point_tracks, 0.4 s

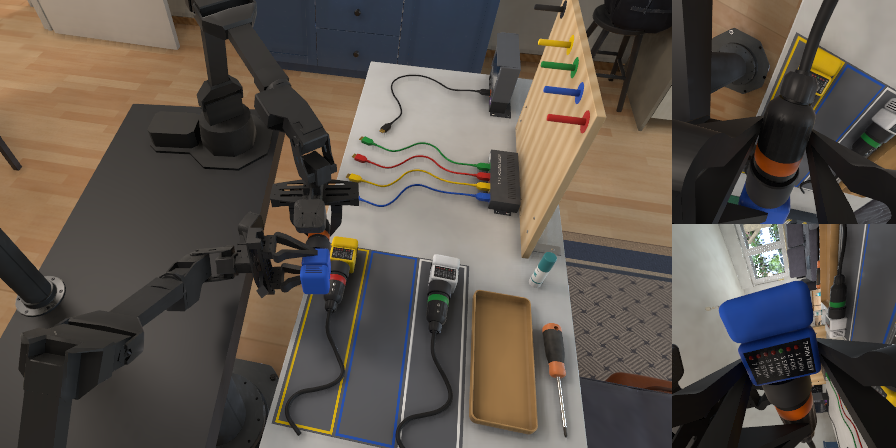R -42 66 833, 100 -4 -4, 6 69 72, 53. L -31 15 874, 5 72 69, 100 -1 -6, 38. Camera 847, 0 -63 -78
0: (244.3, 263.1, 0.838)
1: (309.3, 247.1, 0.807)
2: (313.3, 273.0, 0.860)
10: (313.0, 180.0, 0.792)
11: (333.8, 230.7, 0.872)
12: (302.5, 231.0, 0.876)

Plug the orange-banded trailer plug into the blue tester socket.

0: (245.0, 263.5, 0.840)
1: (310.2, 249.7, 0.811)
2: (313.6, 271.5, 0.857)
10: (312.7, 180.4, 0.791)
11: (330.6, 231.1, 0.872)
12: (305.1, 231.5, 0.875)
